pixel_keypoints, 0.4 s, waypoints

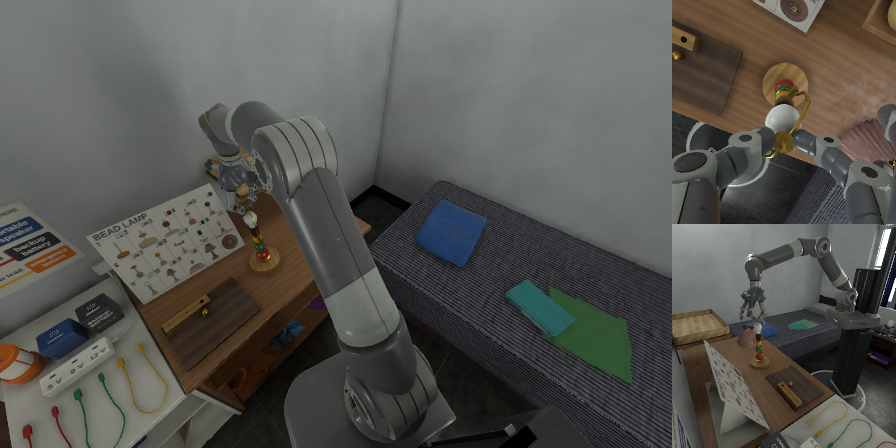R -302 -60 837, -4 69 72, 37 -66 65, 15, tips 0 -20 175, 30 95 176, 0 18 177, -30 103 174. Base. Camera 1650, 0 -69 -73

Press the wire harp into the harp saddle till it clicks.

R402432507408478512412472501t500521490i500500500m500466483r500505496 B500500500
